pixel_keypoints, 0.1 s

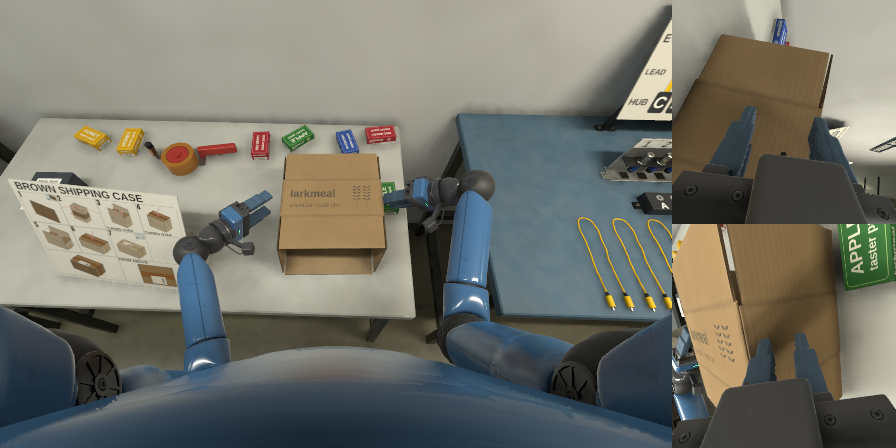R 148 -62 829, -70 8 71, 69 31 65, 23. L -192 -54 835, 62 -53 58, 24 -58 -78, 55. Base. Head 0 61. Camera 1639, 0 -48 -88

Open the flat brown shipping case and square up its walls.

R598463542549460499557474523 L396511523431459507433484510 B500500500 E501500
